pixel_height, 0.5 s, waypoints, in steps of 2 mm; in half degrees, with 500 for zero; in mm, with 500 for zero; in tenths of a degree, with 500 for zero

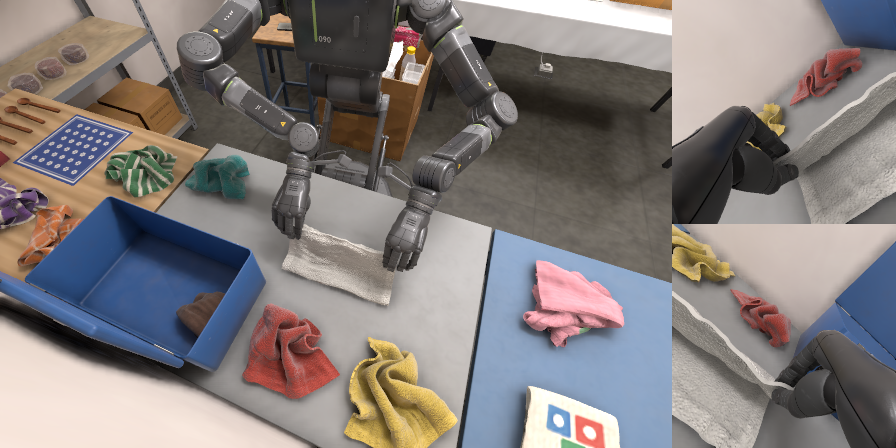R -95 657 401, -7 94 -32, -20 -33 -92, 0, tips 13 38 125, 17 52 126, 4 51 125, -12 47 122, -28 49 109. L 120 658 322, -15 94 -29, 44 33 83, 0, tips 16 -37 125, 19 -52 126, 4 -51 125, -12 -47 122, -28 -49 109. Base. Camera 1514, 0 84 54, 100 0 0

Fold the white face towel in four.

R301230417490500502500t504525490i502486494m500494497r500501500l500500500 L389258417491500505500t502475490i501514494m500506497r500500500l500499500 B500500500
